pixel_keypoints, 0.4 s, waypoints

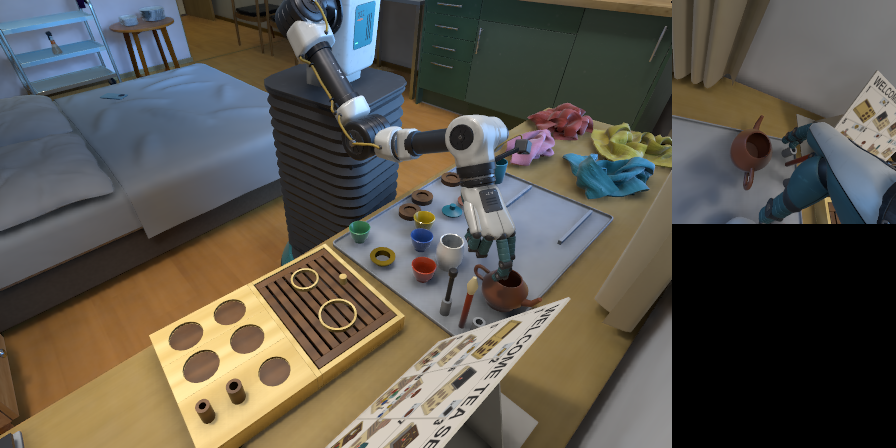R 283 56 723, 1 75 66, 27 63 -73, 92, tips 15 -7 125, 23 100 126, 6 100 125, -10 40 66, -22 39 60. Base. Camera 631, -4 -77 -63

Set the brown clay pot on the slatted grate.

R690489492663531496682599483t500500500i501500500m500500500r500500500l500500500 B500500500
